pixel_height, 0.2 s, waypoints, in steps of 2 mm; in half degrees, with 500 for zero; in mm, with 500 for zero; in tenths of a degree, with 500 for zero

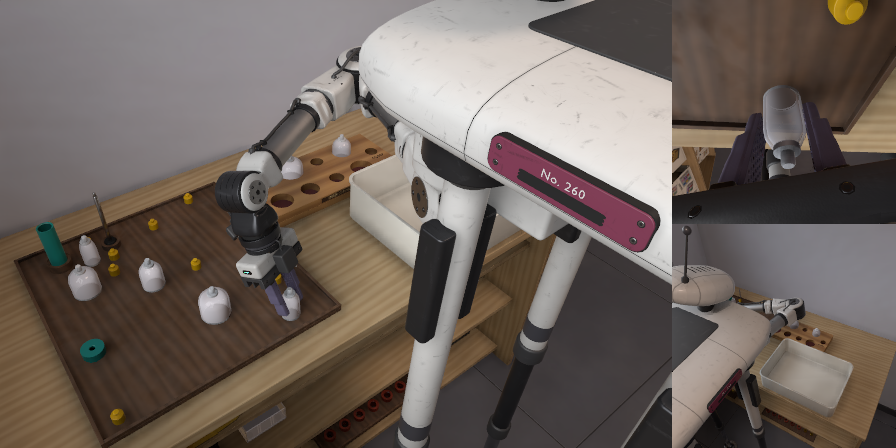R -75 727 653, 30 94 -18, 50 0 86, 33. Base. Camera 1528, 1 64 77, 100 -1 0

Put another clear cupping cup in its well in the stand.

R288298403500501500490 B500500500
